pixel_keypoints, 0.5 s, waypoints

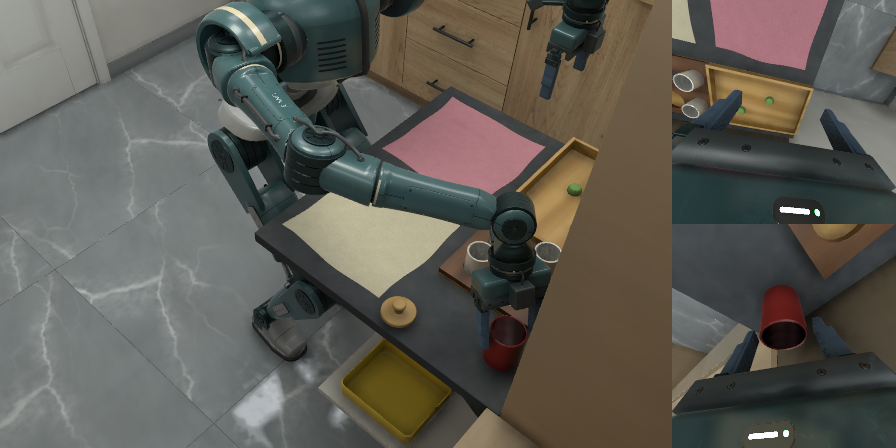R 273 173 1101, 9 87 48, 96 -20 20, 76. L 425 -274 1301, 0 67 74, 68 -54 49, 110. Base. Camera 1001, 0 -67 -74

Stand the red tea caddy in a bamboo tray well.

R670577514640681513694660513 L741195500 B500500500
